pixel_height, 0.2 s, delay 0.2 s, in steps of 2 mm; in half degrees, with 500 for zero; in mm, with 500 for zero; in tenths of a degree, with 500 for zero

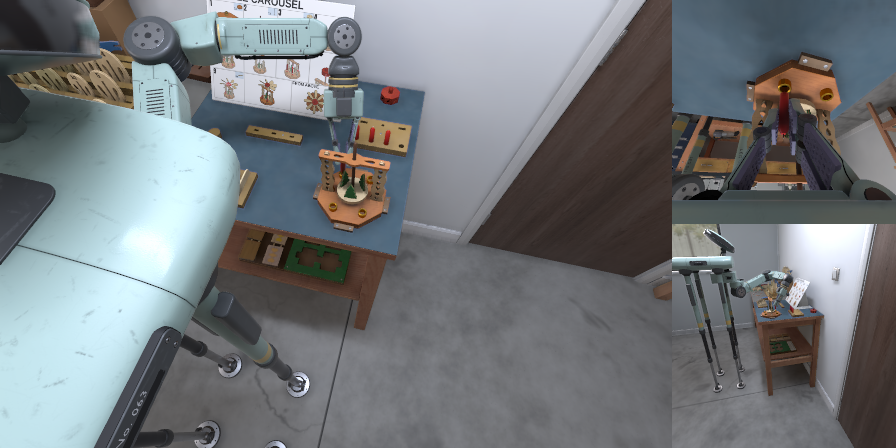R 19 603 540, 1 85 -53, 100 0 2, 11. Base. Camera 1541, 0 86 51, 100 0 0

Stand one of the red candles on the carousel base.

R342156467498500501495 B500500500
